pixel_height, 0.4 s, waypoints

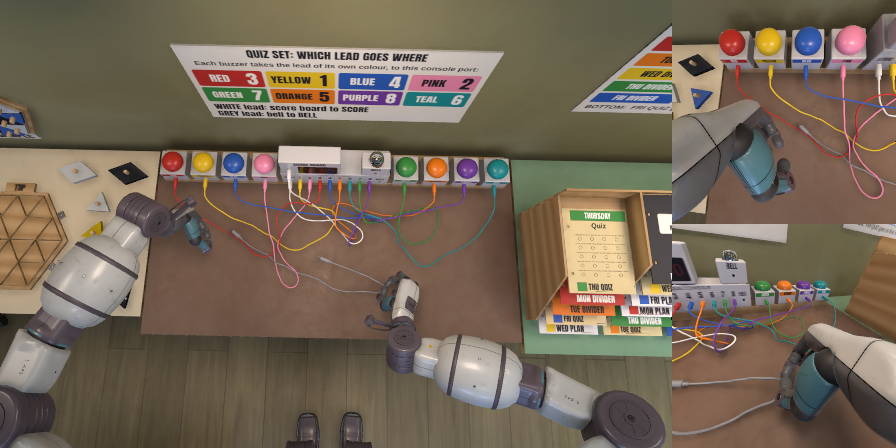R 155 1201 78, -32 91 28, 64 -1 77, 0, tips 25 46 134, 28 63 136, 9 56 79. L -345 1116 193, 44 75 -50, 35 -65 -67, 10, tips 24 -36 133, 26 -80 135, 9 -55 93. Base. Camera 1236, 1 98 22, 100 -1 0

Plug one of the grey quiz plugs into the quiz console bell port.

R406286056500510500500t500505497i501495496m500500500 L208242119500500500501t500501500i499500501m500500500
